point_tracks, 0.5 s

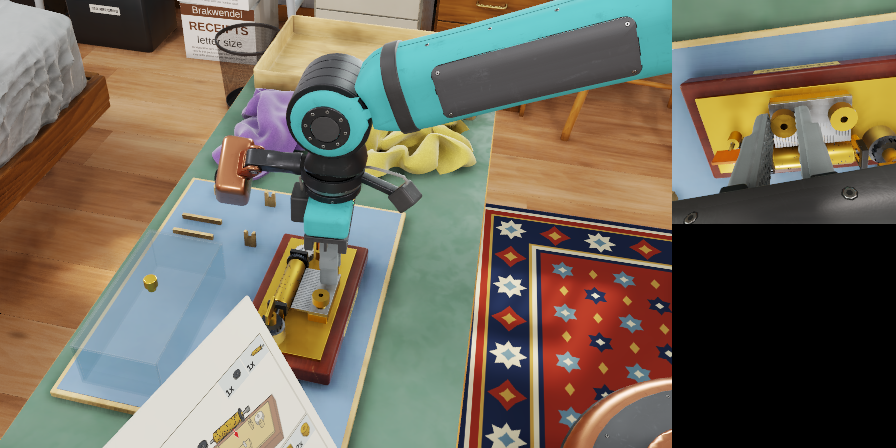R -7 51 839, -2 76 64, -12 64 -76, 20. Camera 662, 2 -76 -65
0: (331.4, 186.6, 0.762)
1: (331.7, 254.3, 0.855)
2: (327.4, 276.7, 0.824)

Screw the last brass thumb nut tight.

0: (331.0, 187.6, 0.762)
1: (342.2, 263.8, 0.843)
2: (316.8, 268.0, 0.836)
